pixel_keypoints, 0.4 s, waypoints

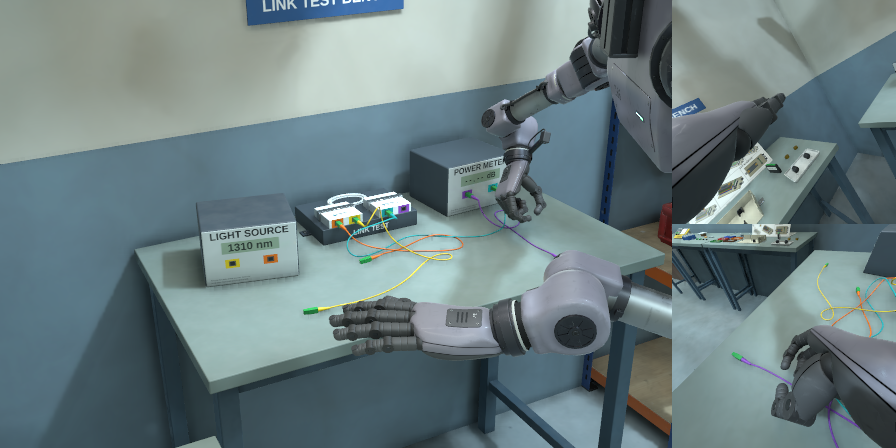R 449 -11 1822, 51 86 -1, -79 46 -41, 10, tips 16 29 108, 22 64 109, 5 44 74, -11 40 66, -27 37 60. L 84 178 992, -47 71 52, 86 50 9, 29, tips 56 -104 74, 30 -143 97, 5 -153 102, -20 -145 97, -44 -122 85. Base. Camera 789, -3 -92 -40

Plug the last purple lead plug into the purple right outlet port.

R692434490718499501712507497t500500500i500500500m500500500r500500500l500500499 L620617500581726500552699500t499500500i500500500m500500500r500500500 B500500500
